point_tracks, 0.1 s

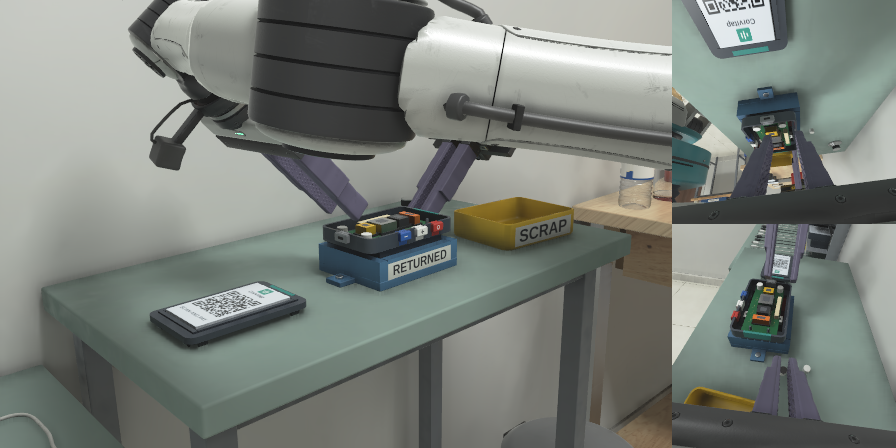R 109 -12 884, -52 82 -26, -64 -17 74, 11. L 5 -24 758, 57 55 62, -64 -17 74, 34. Base. Camera 257, -3 -97 -26
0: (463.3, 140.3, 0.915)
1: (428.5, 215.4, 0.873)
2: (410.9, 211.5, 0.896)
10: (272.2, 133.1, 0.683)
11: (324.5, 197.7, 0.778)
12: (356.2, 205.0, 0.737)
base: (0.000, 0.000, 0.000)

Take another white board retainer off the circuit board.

0: (463.1, 151.4, 0.918)
1: (425.3, 226.2, 0.880)
2: (413.9, 223.4, 0.895)
10: (273.2, 132.4, 0.683)
11: (331.3, 198.9, 0.769)
12: (349.5, 203.3, 0.746)
